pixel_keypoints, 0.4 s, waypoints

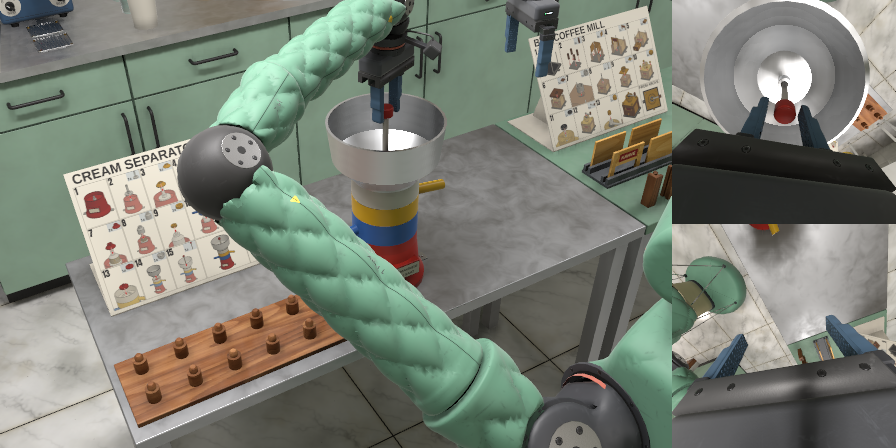R 361 -316 1403, 3 80 60, -29 -56 77, 110. L 92 -210 1361, 3 80 60, -61 49 -62, 42. Base. Camera 1046, -3 -80 -60

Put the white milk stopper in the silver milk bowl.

R696159500 L533204464516317456549284476 B500500500
